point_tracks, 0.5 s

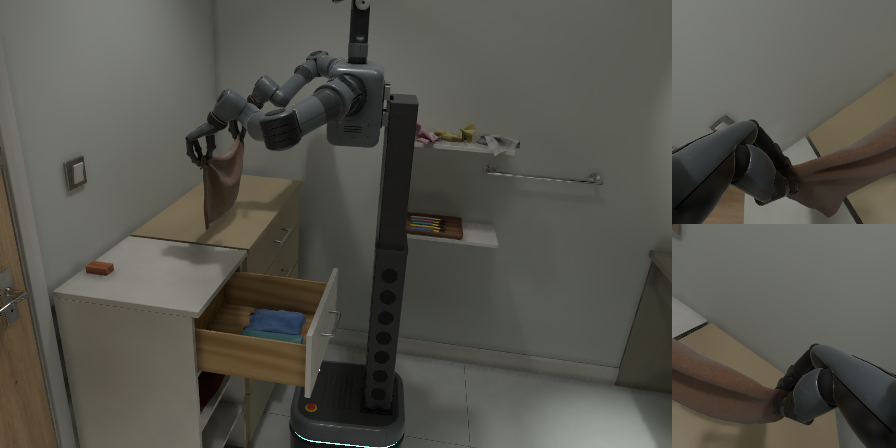R -370 -327 2006, -5 92 38, -97 -13 20, 1, tips 16 36 125, 24 53 125, 6 54 126, -13 48 121. L -430 -204 1697, -5 92 38, 99 9 -9, 2, tips 17 -31 125, 24 -50 125, 6 -51 126, -13 -47 121. Base. Camera 1735, 5 -92 -38
0: (236.9, 105.0, 1.960)
1: (240.2, 137.1, 2.004)
2: (235.1, 136.6, 2.008)
3: (0.016, 0.036, 0.125)
4: (0.024, 0.053, 0.125)
5: (0.006, 0.054, 0.126)
6: (-0.013, 0.048, 0.121)
10: (199.3, 122.2, 1.651)
11: (204.4, 159.6, 1.696)
12: (197.6, 159.1, 1.698)
13: (0.017, -0.031, 0.125)
14: (0.024, -0.050, 0.125)
15: (0.006, -0.051, 0.126)
16: (-0.013, -0.047, 0.121)
base: (0.000, 0.000, 0.000)

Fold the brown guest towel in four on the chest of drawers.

0: (237.0, 105.0, 1.960)
1: (240.1, 137.1, 2.004)
2: (235.2, 136.5, 2.008)
3: (0.019, 0.062, 0.115)
4: (0.023, 0.038, 0.120)
5: (0.006, 0.044, 0.121)
10: (199.3, 122.1, 1.650)
11: (204.0, 159.6, 1.696)
12: (198.0, 159.1, 1.697)
13: (0.019, -0.057, 0.116)
14: (0.023, -0.036, 0.119)
15: (0.006, -0.043, 0.122)
16: (-0.012, -0.047, 0.121)
